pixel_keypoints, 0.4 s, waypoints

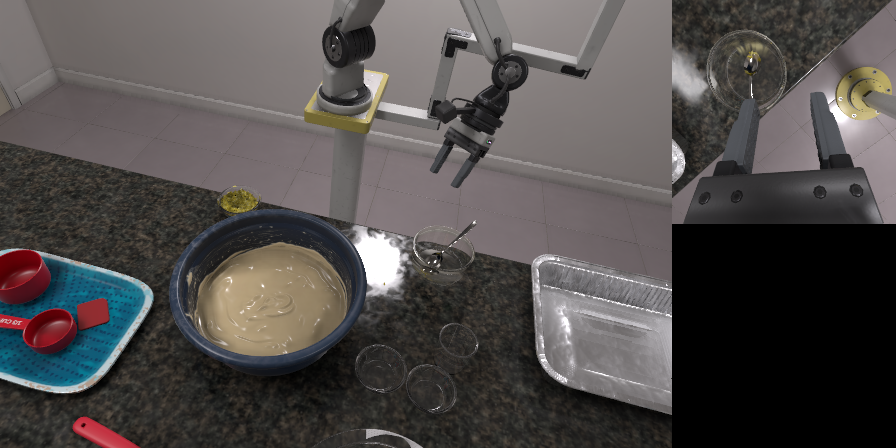R 198 -90 785, -44 82 38, -62 -58 53, 39. Camera 658, 6 -70 -71

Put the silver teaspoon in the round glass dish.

done
